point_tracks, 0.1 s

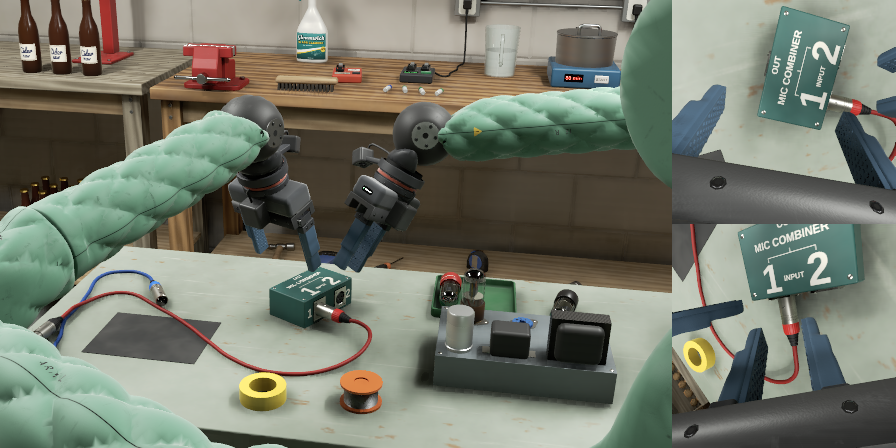R 20 53 1204, -49 85 18, 53 14 83, 29. L -72 41 1215, 19 79 59, 79 23 -57, 90. Camera 578, 1 -93 -36
0: (391.4, 187.6, 1.183)
1: (339.9, 258.3, 1.183)
2: (357.9, 261.7, 1.224)
10: (265.3, 183.4, 1.145)
11: (314.9, 261.1, 1.184)
12: (257.1, 241.9, 1.246)

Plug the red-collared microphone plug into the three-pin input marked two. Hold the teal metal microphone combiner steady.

0: (390.9, 194.0, 1.183)
1: (337.5, 263.1, 1.187)
2: (356.6, 266.8, 1.227)
10: (265.6, 186.3, 1.149)
11: (315.4, 263.7, 1.187)
12: (259.0, 244.0, 1.252)
